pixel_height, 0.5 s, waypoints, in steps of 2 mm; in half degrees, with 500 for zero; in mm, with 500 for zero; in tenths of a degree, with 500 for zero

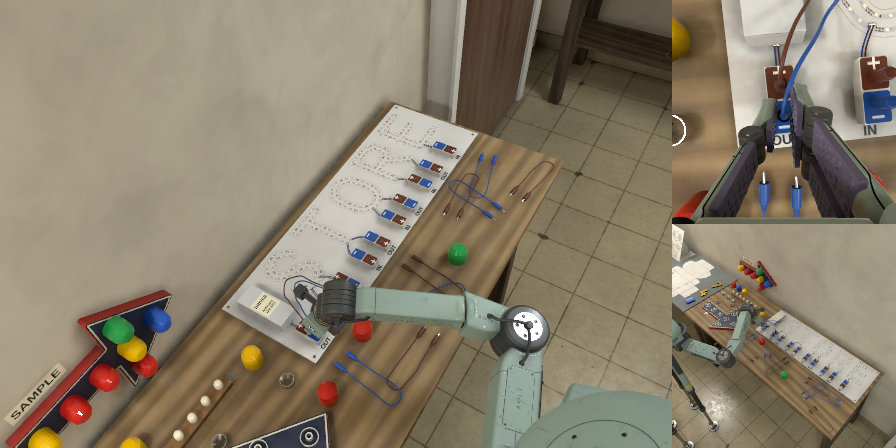R -157 1231 686, -32 90 29, 63 -2 77, 11. Base. Camera 2102, -7 78 62, 100 8 0

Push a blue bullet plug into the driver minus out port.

R313328427499500499495
